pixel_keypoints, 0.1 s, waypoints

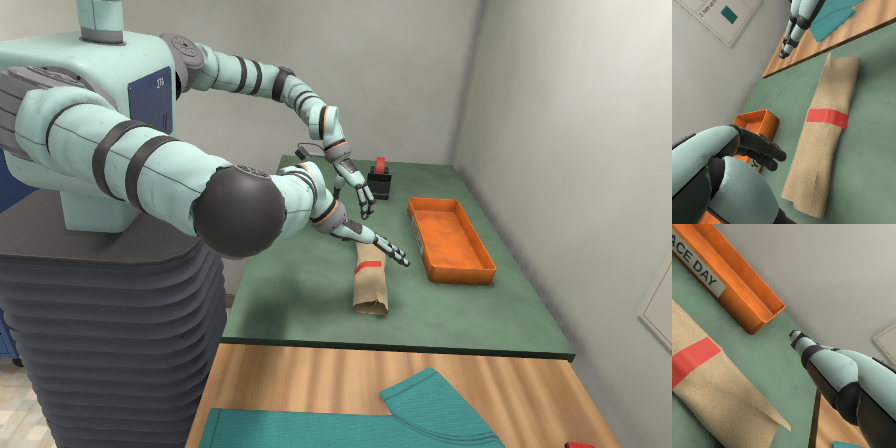R 46 83 798, 4 87 49, 100 -3 -3, 24, tips 47 87 62, 23 121 81, 4 127 89. L 32 -37 973, -6 87 49, -79 -34 51, 76, tips 13 5 104, 18 -84 105, 3 -83 105. Base. Camera 1357, 6 -87 -49

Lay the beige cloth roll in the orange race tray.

R522480500510564500536563500t500500500i500500500m500502497 L519423478499496456541495501t500500500i500500501 B500500500
